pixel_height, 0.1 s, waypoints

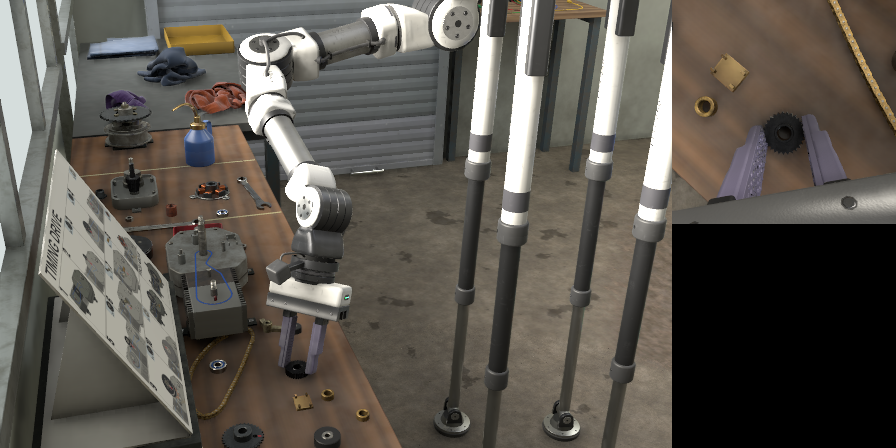R -54 673 936, -17 91 -39, -92 -1 38, 32. Base. Camera 690, 0 43 90, 100 0 0

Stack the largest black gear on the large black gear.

R299340043500500500469 B500500500
